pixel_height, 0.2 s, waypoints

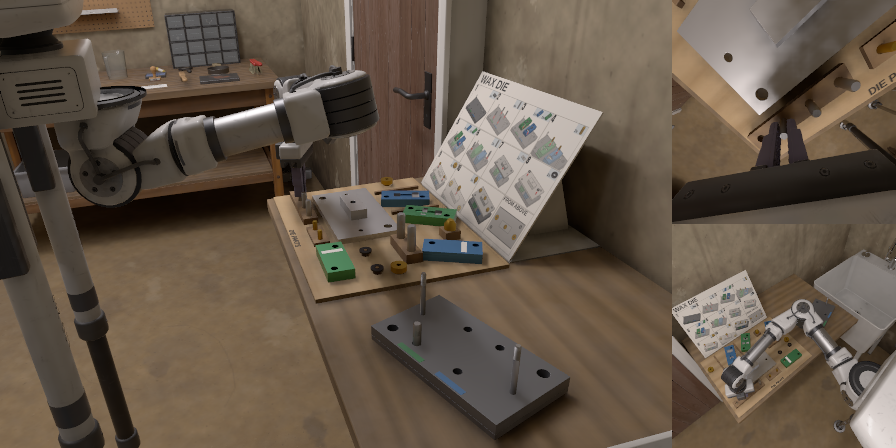R -105 471 1172, 0 100 0, -20 0 -98, 11. Base. Camera 519, -2 43 90, 100 5 0

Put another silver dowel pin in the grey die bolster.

R299185059500500500489 B500500500
